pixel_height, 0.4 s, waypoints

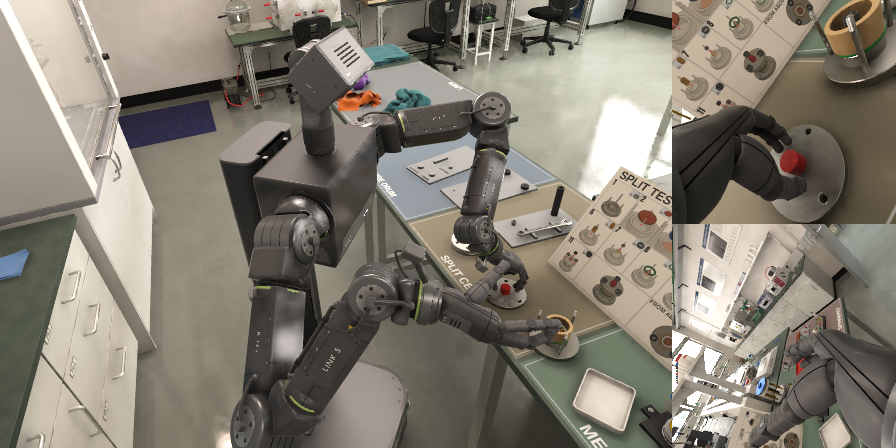R 216 443 404, 91 -5 40, 40 27 -88, 81, tips 13 -10 103, 18 89 104, 3 90 105, -11 90 102, -24 88 86. L 362 823 783, 0 100 0, -100 0 5, 38, tips 13 -14 105, 20 -65 105, 5 -65 105, -8 -33 55, -18 -33 50. Base. Camera 852, -5 60 80, 100 8 0

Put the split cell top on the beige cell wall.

R525294409500500500500 L505286028500500500491t500495500i500505500m500505500r500500500l500500501 B500500500
